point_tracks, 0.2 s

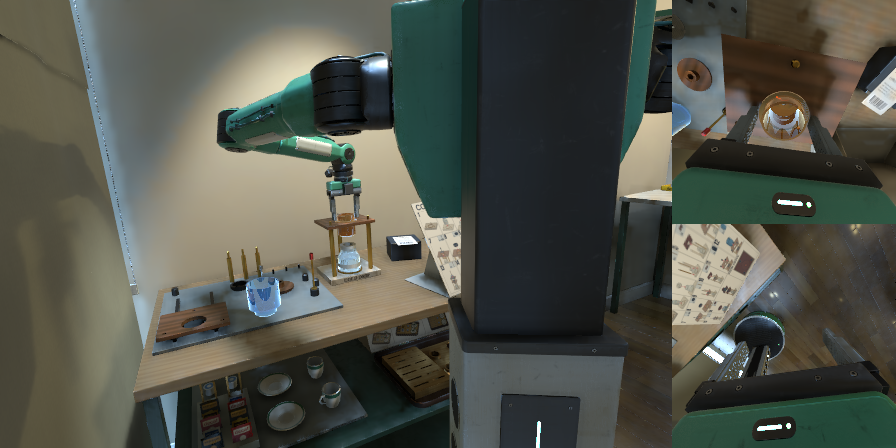R 689 -273 924, 7 97 22, 98 -4 -17, 110. L 33 -30 1209, 7 97 22, 93 -14 35, 74. Base. Camera 461, -7 -97 -22
0: (599.0, 71.8, 0.898)
1: (567.9, 122.2, 0.935)
2: (622.4, 118.0, 0.913)
10: (342.3, 179.7, 1.182)
11: (356.8, 212.5, 1.225)
12: (331.9, 216.2, 1.192)
base: (0.000, 0.000, 0.000)

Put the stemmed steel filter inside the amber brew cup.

0: (599.1, 71.7, 0.897)
1: (567.9, 122.2, 0.935)
2: (622.4, 117.9, 0.913)
10: (342.2, 178.9, 1.182)
11: (356.8, 211.8, 1.224)
12: (331.9, 215.5, 1.191)
